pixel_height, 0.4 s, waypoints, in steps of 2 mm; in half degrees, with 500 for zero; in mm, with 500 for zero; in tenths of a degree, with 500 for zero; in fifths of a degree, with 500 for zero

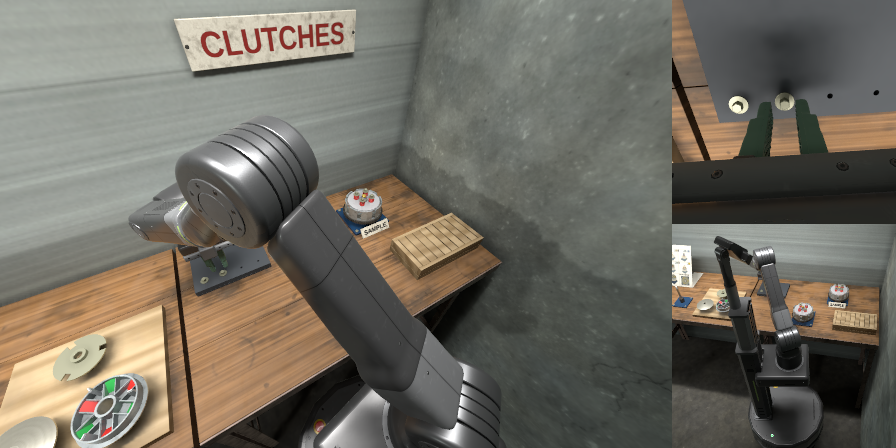R -322 562 405, 0 100 0, 87 0 49, 21. Base. Head 50 45. Camera 1476, 0 71 71, 100 0 0

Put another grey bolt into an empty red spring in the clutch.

R220269446500502500500
